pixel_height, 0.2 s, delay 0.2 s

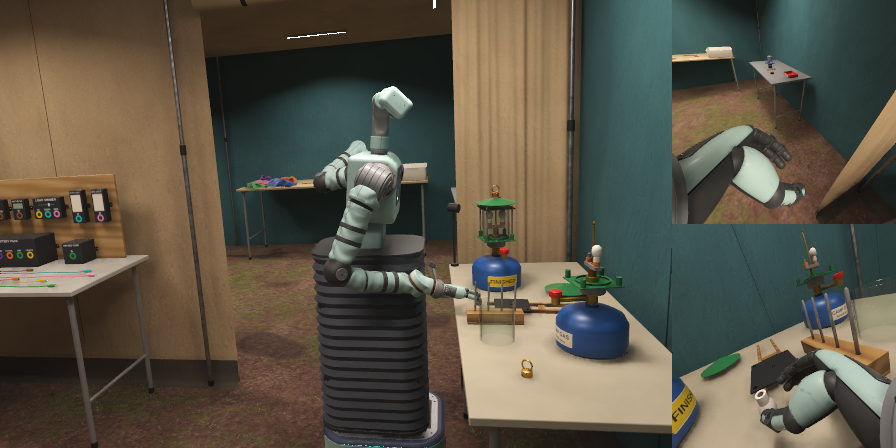R 425 593 1695, 72 41 55, 61 0 -79, 35, tips 13 15 105, 17 63 106, 3 63 105. L 235 251 2482, 60 74 -31, -26 -19 -95, 30, tips 13 -18 104, 18 -61 105, 3 -60 105. Base. Camera 638, -1 18 98, 100 7 0

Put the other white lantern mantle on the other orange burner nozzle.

R471295041500501500500t500500500i500500500m500500500 L388176387500500500501t500500500i500500500m500499500 B500500500
